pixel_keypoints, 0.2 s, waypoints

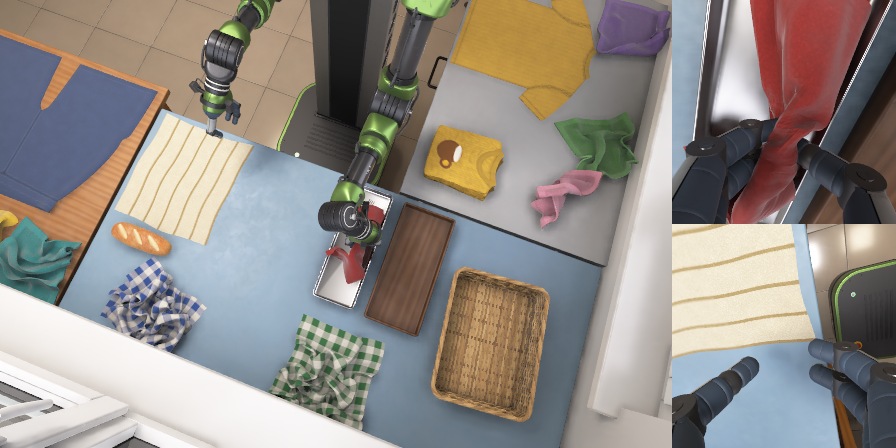R -308 -273 1206, -6 35 93, 48 -81 34, 40, tips 0 -29 146, 12 28 147, -12 28 147. L 73 55 1235, -1 28 96, 99 14 -3, 0, tips 0 6 143, 12 -6 145, -12 -6 145. Base. Camera 1268, 1 -23 -97

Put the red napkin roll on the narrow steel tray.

R381313500t500501500i500500500m500500500 L527514509527531508520529508t500486492i500513494m500512494
